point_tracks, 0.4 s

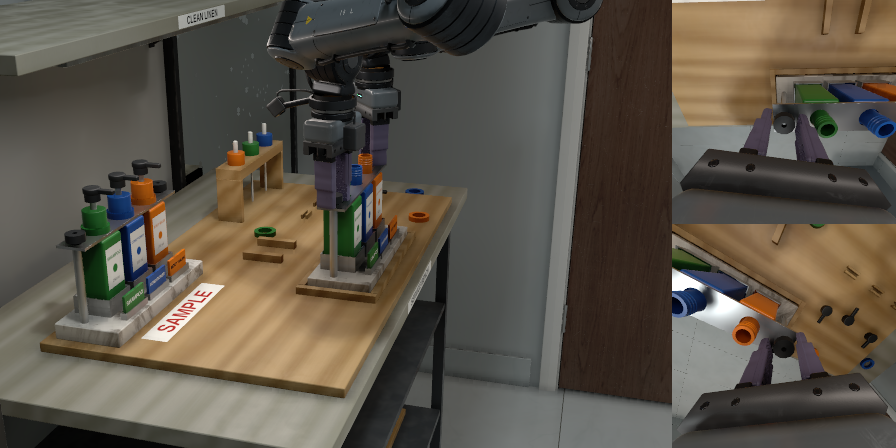R 64 -120 1533, 0 94 34, -39 -31 87, 35. L -4 -42 1321, 1 94 34, 48 -30 83, 35. Base. Camera 580, 0 -94 -34
0: (372.5, 86.2, 1.492)
1: (378.4, 158.3, 1.509)
2: (365.1, 150.5, 1.557)
10: (332.0, 116.8, 1.280)
11: (341.2, 190.1, 1.343)
12: (323.7, 200.1, 1.298)
base: (0.000, 0.000, 0.000)

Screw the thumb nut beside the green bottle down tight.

0: (372.6, 86.0, 1.493)
1: (387.2, 155.3, 1.527)
2: (356.5, 153.3, 1.540)
10: (332.1, 117.2, 1.280)
11: (325.3, 190.2, 1.345)
12: (340.0, 200.6, 1.298)
